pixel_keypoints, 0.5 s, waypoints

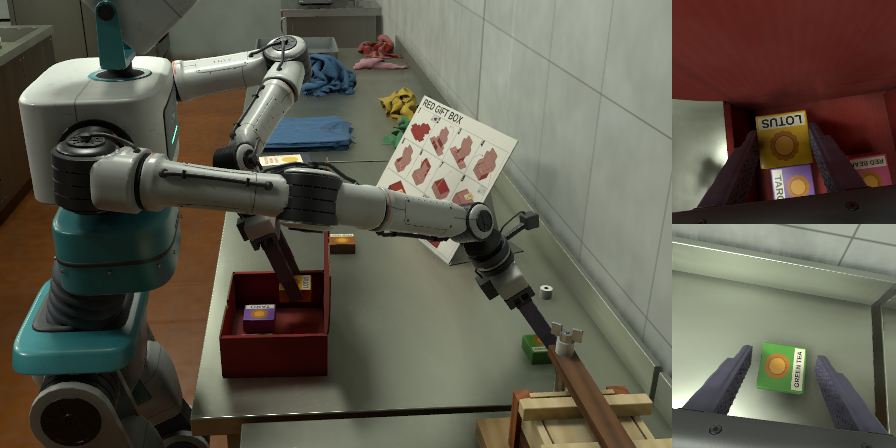R 360 186 1334, 57 73 38, 9 40 -91, 76. L -75 113 1421, 38 85 38, 3 40 -92, 57. Base. Camera 750, -1 -92 -40

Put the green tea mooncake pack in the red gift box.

R670607508697662501712696515 L433553517459651512460615521 B500500500
